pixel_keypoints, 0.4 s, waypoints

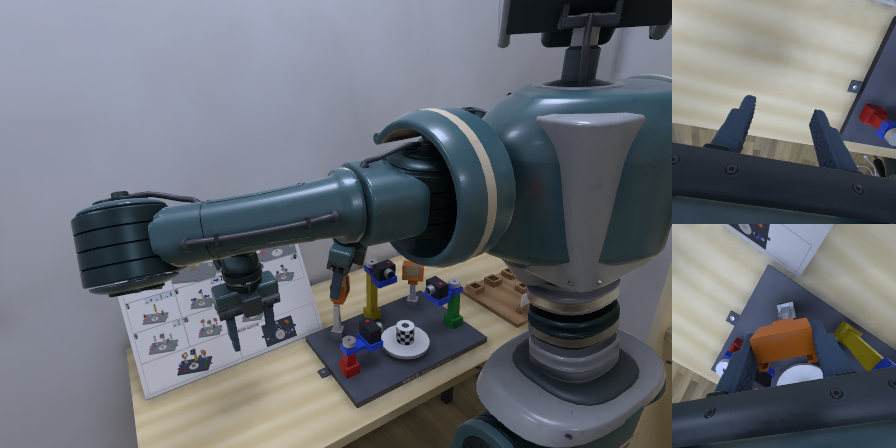R 6 141 925, -14 88 45, 27 -40 88, 51. L -157 215 776, 6 91 40, 88 -23 40, 56. Base. Camera 662, -6 -91 -40

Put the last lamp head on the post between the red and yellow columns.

R509526504498604509504583499 L408587500 B500500500
